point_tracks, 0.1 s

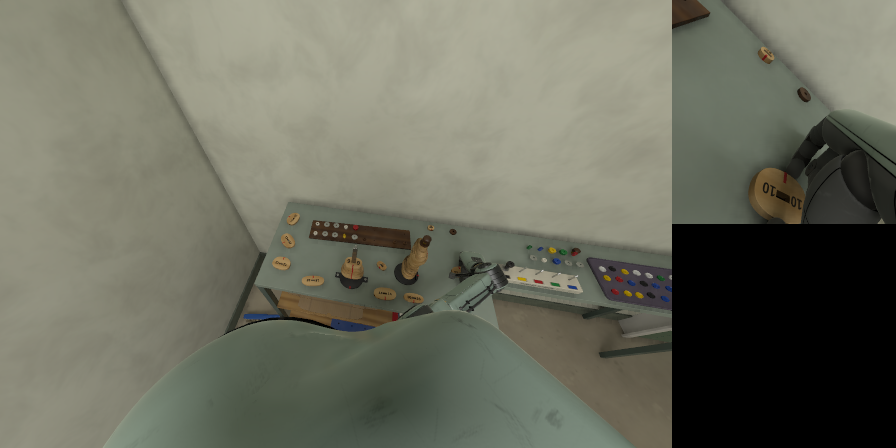R 528 205 945, 16 61 77, 27 -78 57, 28, tips 20 24 134, 21 89 135, 8 54 76, -14 51 68. Base. Head -40 54. Camera 886, 0 -59 -80
0: (469.0, 257.6, 0.852)
1: (460.5, 276.9, 0.931)
2: (459.9, 266.6, 0.958)
3: (0.020, 0.024, 0.134)
4: (0.021, 0.089, 0.135)
5: (0.008, 0.054, 0.076)
6: (-0.014, 0.051, 0.068)
base: (0.000, 0.000, 0.000)
head: (-0.691, 0.936)

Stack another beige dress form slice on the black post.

0: (468.6, 258.1, 0.852)
1: (460.1, 277.1, 0.932)
2: (459.5, 267.5, 0.958)
3: (0.021, 0.026, 0.133)
4: (0.021, 0.086, 0.134)
6: (-0.013, 0.051, 0.068)
